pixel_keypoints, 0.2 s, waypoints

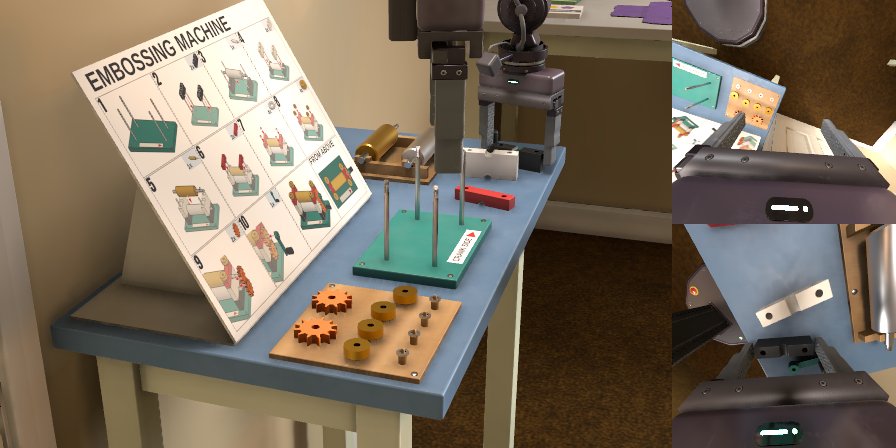R 262 -106 1416, 3 92 39, -81 -20 55, 87. L 88 -74 789, 3 92 39, -6 39 -92, 110. Base. Camera 484, -2 -92 -39

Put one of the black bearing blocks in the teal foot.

R683267500710397502650381498 L610141500611402500604328500
